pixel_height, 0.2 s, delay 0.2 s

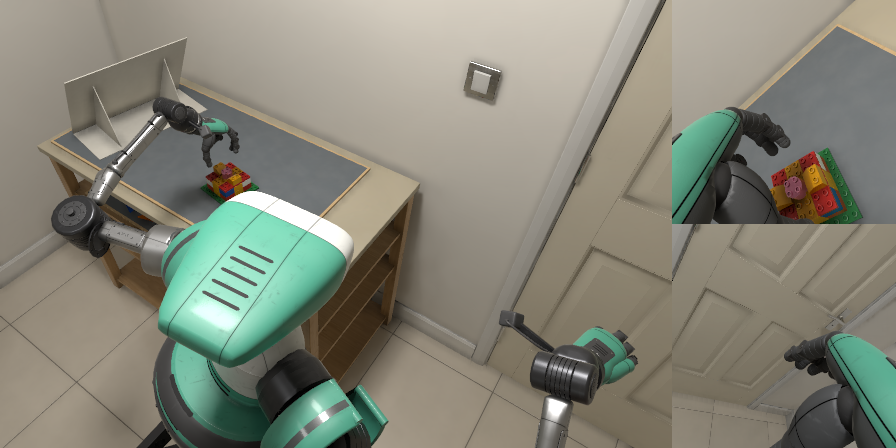R 414 741 391, 22 96 15, 79 -27 56, 96, tips 15 -12 123, 21 106 124, 4 106 125, -13 107 122, -28 104 102. L -297 878 1082, 2 100 1, -65 2 -76, 71, tips 15 -4 124, 24 -90 126, 6 -90 125, -10 -41 65, -22 -39 59. Base. Camera 1071, 1 73 69, 100 -2 0

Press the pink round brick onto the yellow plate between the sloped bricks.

R581364330 L220154213499500500501t500501500i500500500m500500500r500500501l500500500 B500500500
